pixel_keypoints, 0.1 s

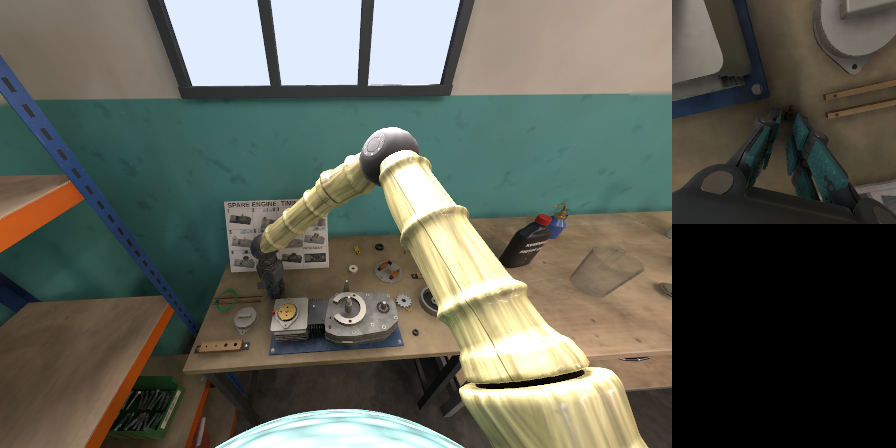R -231 257 865, 0 79 61, -90 -26 34, 18. Camera 1575, 0 -79 -61

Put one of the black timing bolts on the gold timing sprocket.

R434568501
